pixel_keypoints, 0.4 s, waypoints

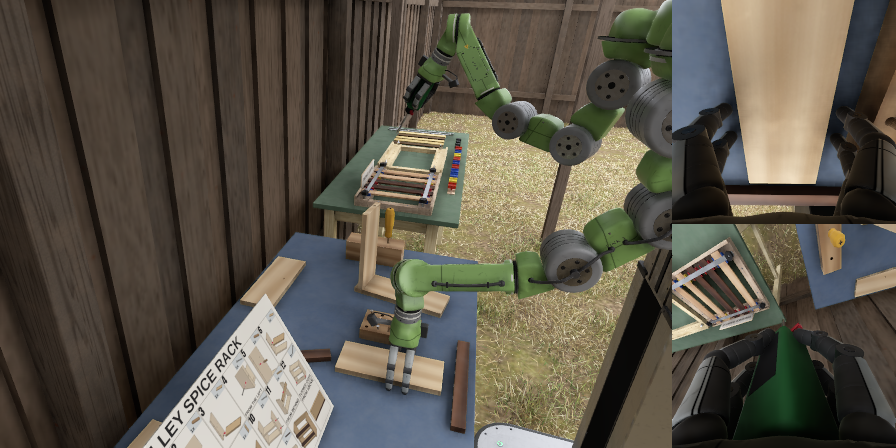R 254 -394 1460, -38 65 66, -61 37 -71, 18, tips 19 -16 145, 18 18 145, -18 18 145, -18 -18 145. L 157 341 1085, -2 90 44, 28 -42 87, 117, tips 18 66 146, 18 -66 147, -18 -66 147, -18 67 147. Base. Camera 790, 3 -90 -43

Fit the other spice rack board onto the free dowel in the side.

R597267499579315496575317503t498528484i501458473m501458473r501541475 L569651501567689490560735511t500486500i500515500m500513500r500486500 B500500500
